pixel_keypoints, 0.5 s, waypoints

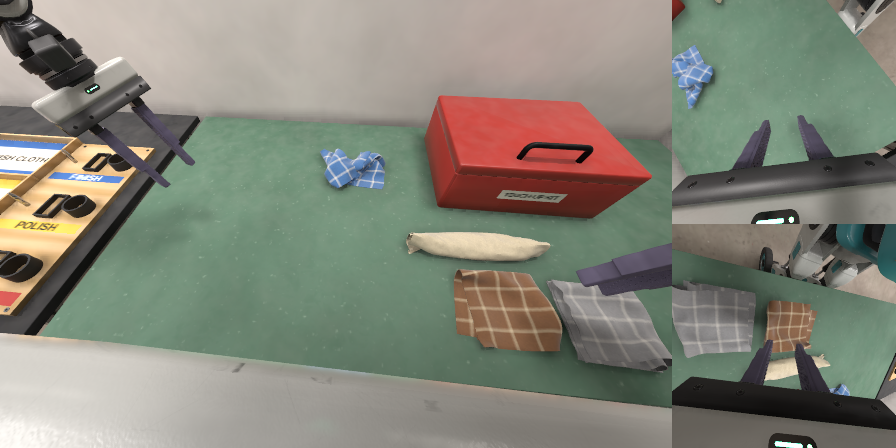R 400 87 356, -43 48 77, -89 -34 -29, 42. L -311 -105 453, 31 59 75, -52 76 -39, 51. Base. Head 6 54. Camera 1269, 0 -58 -81

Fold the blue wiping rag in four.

R863463456763545468730531493 L276329501324436500353400500 B500500500
